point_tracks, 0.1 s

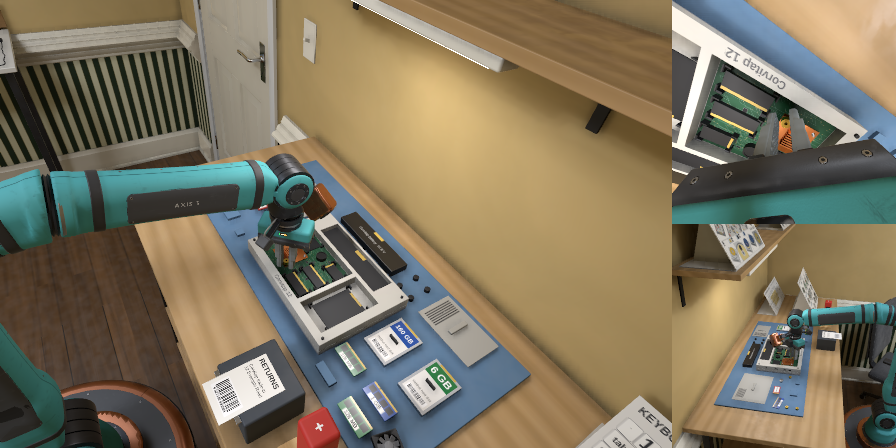R -112 84 928, -9 74 67, -97 -20 9, 16. Base. Camera 743, 8 -74 -67
0: (285.6, 220.9, 0.848)
1: (292.9, 262.1, 0.926)
2: (277.4, 258.7, 0.930)
base: (0.000, 0.000, 0.000)

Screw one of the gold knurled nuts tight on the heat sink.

0: (287.8, 216.1, 0.859)
1: (294.9, 257.2, 0.938)
2: (279.7, 253.9, 0.941)
